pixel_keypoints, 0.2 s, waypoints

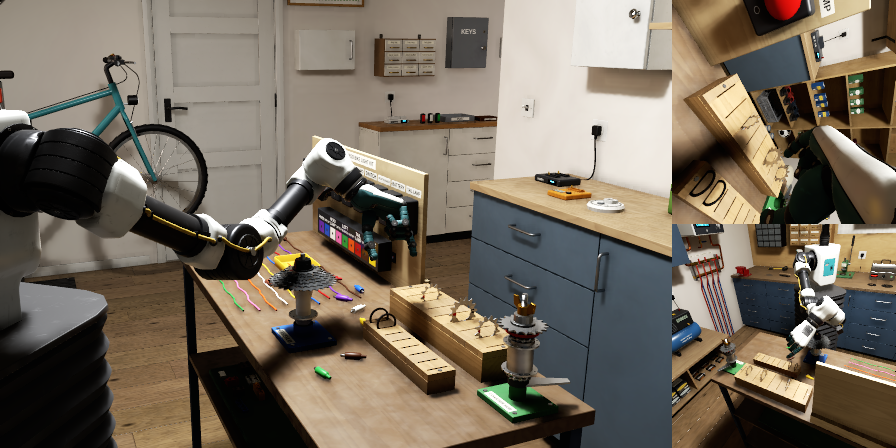R 113 55 1376, 20 93 -31, 92 -7 38, 48, tips 15 4 124, 15 90 126, 6 43 74, -10 40 66, -21 39 59. Base. Camera 581, 1 -97 -25

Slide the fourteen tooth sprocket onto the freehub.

R566463479561554493589550491t500500500i500500500m500500500r500500500l500500500
